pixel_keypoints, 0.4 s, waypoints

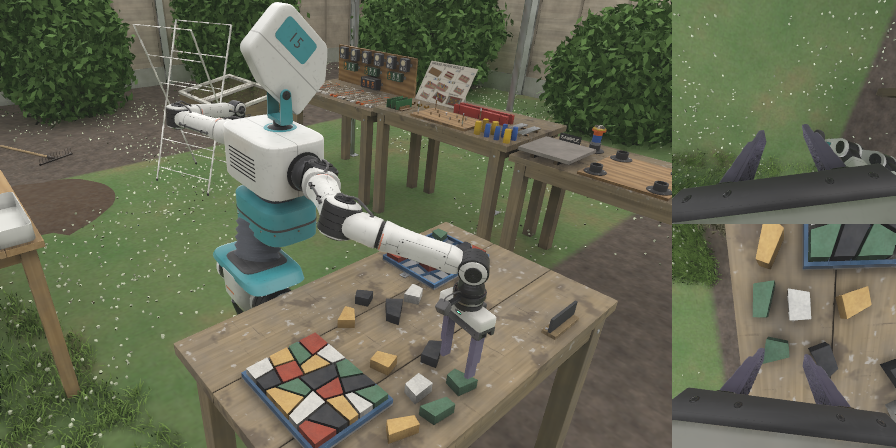R 281 316 1139, -1 88 47, -49 -42 76, 71. L -421 -258 2198, -1 88 47, 91 20 -36, 68. Base. Camera 873, 1 -88 -47

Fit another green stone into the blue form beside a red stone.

R627655493633736492608697493 L403374500414415500397410500 B500500500
